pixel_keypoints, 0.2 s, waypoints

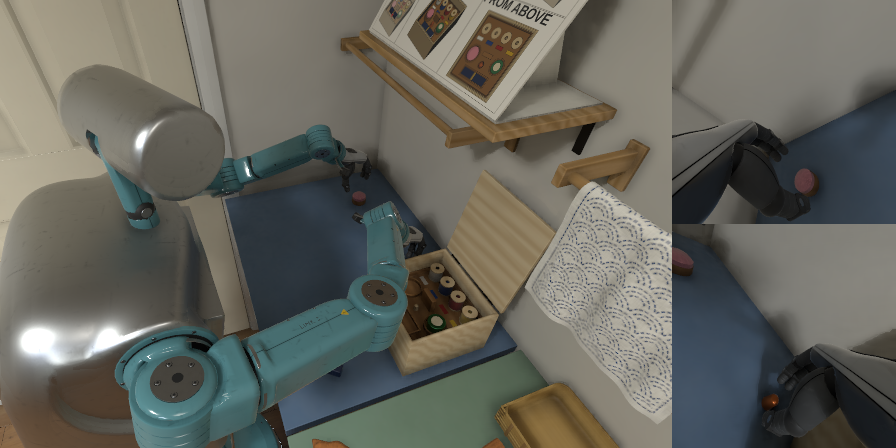R 176 92 1051, -1 75 66, 82 -37 44, 42, tips 15 18 124, 21 75 125, 4 76 125. L 61 -127 1193, 8 67 73, -71 56 -43, 61, tips 15 -9 124, 21 -85 125, 4 -85 125. Base. Camera 807, 2 -75 -67

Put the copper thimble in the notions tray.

R573503504559559506573547503t500507499i500495499m500498499 L517387500509447498529424502t500500500i500500500m500500500 B500500500
